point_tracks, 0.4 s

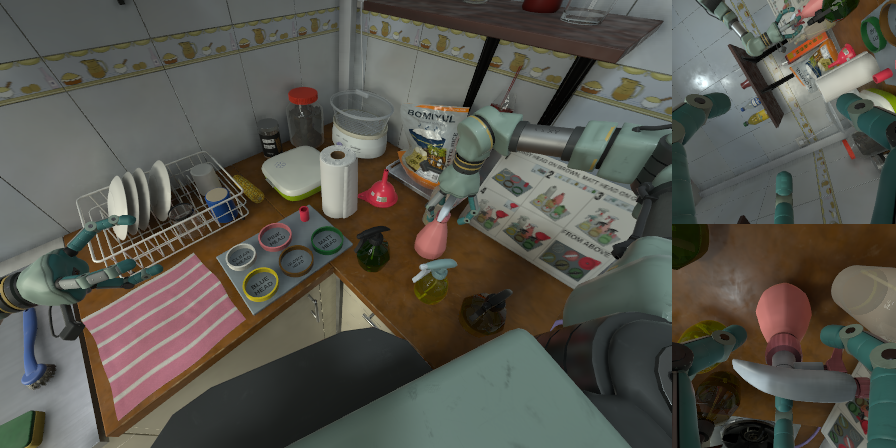R 296 -31 693, 1 66 75, 92 -29 25, 73, tips 0 -45 146, 39 22 146, -38 22 146. L -354 50 452, 89 -35 30, 0 66 75, 102, tips 0 59 146, 52 -30 146, -52 -29 146. Base. Head -22 49. Camera 673, 0 -66 -75
0: (459.8, 176.4, 0.603)
1: (429.6, 216.5, 0.681)
2: (457.6, 206.8, 0.705)
3: (0.000, -0.045, 0.146)
4: (0.039, 0.022, 0.146)
5: (-0.038, 0.022, 0.146)
10: (53.0, 279.3, 0.416)
11: (154.2, 269.2, 0.498)
12: (113.1, 229.1, 0.406)
13: (0.000, 0.059, 0.146)
14: (0.052, -0.030, 0.146)
15: (-0.052, -0.029, 0.146)
base: (0.000, 0.000, 0.000)
head: (-0.390, 0.850)

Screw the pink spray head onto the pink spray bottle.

0: (459.4, 177.9, 0.606)
1: (430.4, 217.2, 0.685)
2: (456.0, 208.3, 0.707)
3: (0.000, -0.041, 0.146)
4: (0.035, 0.020, 0.146)
5: (-0.035, 0.020, 0.146)
10: (52.7, 279.5, 0.415)
11: (154.0, 269.4, 0.498)
12: (112.8, 229.3, 0.406)
15: (-0.051, -0.029, 0.147)
